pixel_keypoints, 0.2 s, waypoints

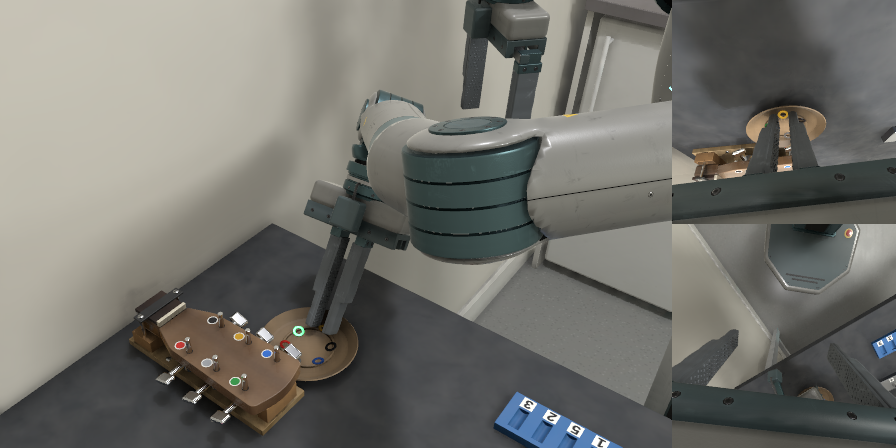R 196 -128 906, 0 80 60, 19 59 -79, 128. L -15 122 895, -32 94 11, 83 33 -44, 14. Camera 654, 0 -80 -60

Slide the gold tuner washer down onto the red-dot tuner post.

R665215499632311499674394499 L518507500496647500477633498
